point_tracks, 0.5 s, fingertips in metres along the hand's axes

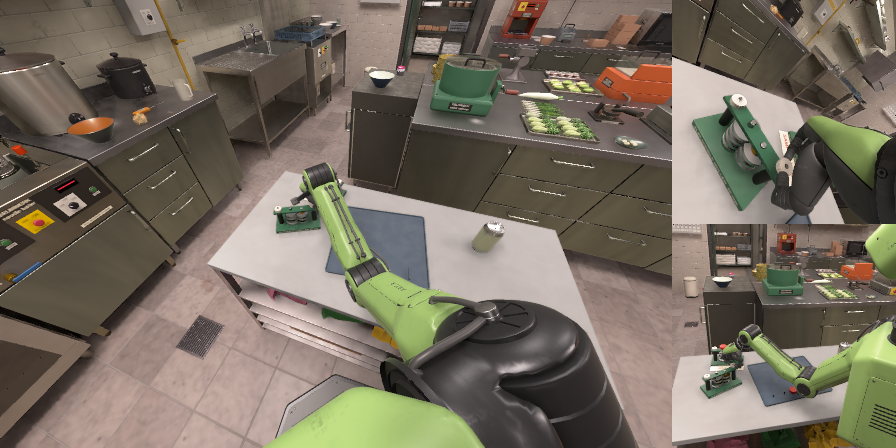R -78 -65 792, 15 59 80, -49 -66 58, 9, tips 17 30 106, 18 63 108, 7 45 63, -10 43 56. Head -28 49. Camera 633, 0 -66 -75
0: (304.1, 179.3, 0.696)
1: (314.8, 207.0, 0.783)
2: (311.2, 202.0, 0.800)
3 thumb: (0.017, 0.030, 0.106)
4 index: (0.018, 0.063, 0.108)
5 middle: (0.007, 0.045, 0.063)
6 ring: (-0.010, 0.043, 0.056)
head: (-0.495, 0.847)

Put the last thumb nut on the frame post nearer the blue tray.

0: (304.3, 181.0, 0.700)
1: (315.1, 208.6, 0.787)
2: (311.3, 203.2, 0.805)
3 thumb: (0.017, 0.028, 0.107)
4 index: (0.018, 0.065, 0.108)
